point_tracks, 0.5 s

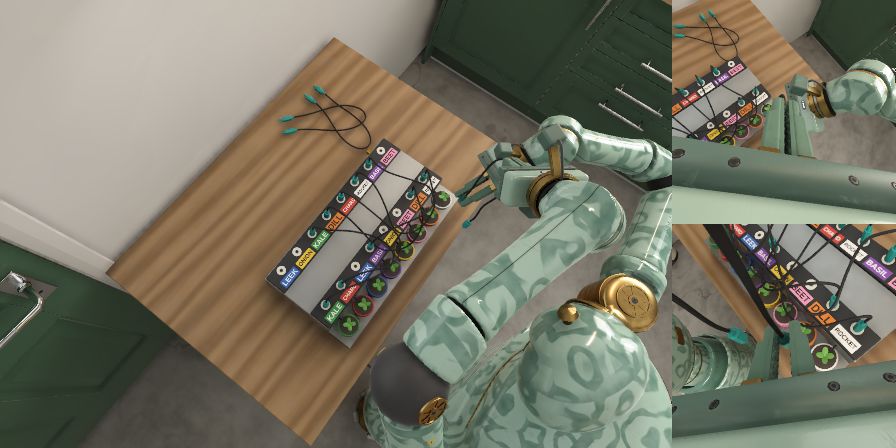R 274 -57 928, -69 48 54, -40 -88 28, 12. L 290 -96 711, -5 -43 90, 100 -2 5, 3. Base. Camera 1030, 5 -32 -95
0: (513.6, 165.6, 0.863)
1: (466.3, 203.1, 0.923)
2: (459.0, 190.1, 0.932)
10: (547.1, 190.9, 0.603)
11: (517.7, 164.5, 0.712)
12: (504.1, 164.7, 0.711)
base: (0.000, 0.000, 0.000)

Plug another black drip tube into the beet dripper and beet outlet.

0: (532.7, 145.5, 0.784)
1: (478.3, 185.0, 0.849)
2: (473.3, 176.1, 0.854)
10: (541.4, 209.9, 0.617)
11: (513.8, 181.1, 0.726)
12: (499.7, 181.3, 0.725)
